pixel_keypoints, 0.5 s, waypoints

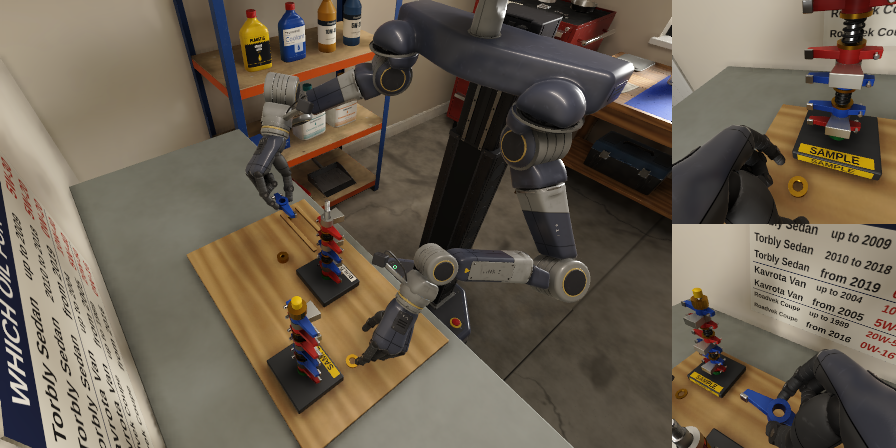R -121 -52 788, 32 86 40, -71 50 -50, 11, tips 15 28 124, 16 63 125, 6 45 63, -10 43 56, -22 42 51. L 59 259 777, -46 53 71, 25 -69 68, 41, tips 15 -8 124, 15 -85 126, 7 -43 74, -10 -40 66, -21 -39 60. Base. Camera 808, 1 -70 -72

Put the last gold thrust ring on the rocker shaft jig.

R456363432482443434475448440t501511498i501490497m500500500r500499501l500500500 L560663506530672501526708507t500500500i500500500m500500499r500500500l501500500 B500500500
